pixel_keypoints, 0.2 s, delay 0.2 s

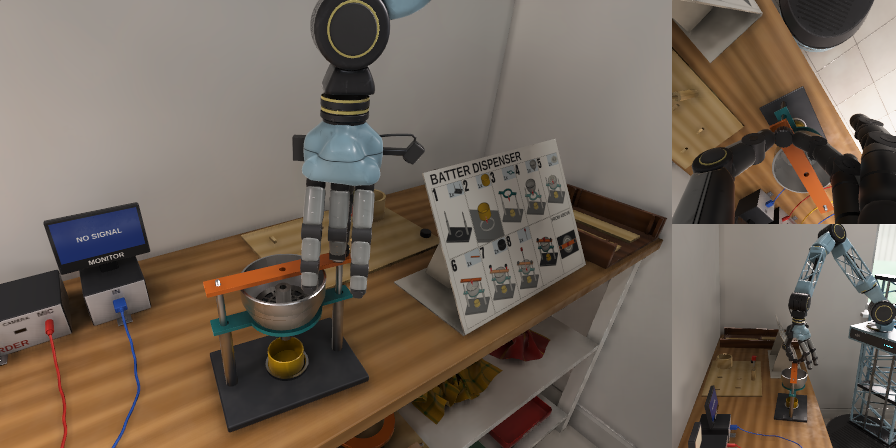R 6 25 581, -3 88 47, -9 47 -88, 21, tips 0 -24 175, 30 95 177, 0 20 177, -30 95 176. Camera 520, 2 -88 -47

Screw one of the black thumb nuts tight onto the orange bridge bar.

R506408501511522485497530521t500513495i500500500m500480492r500500500
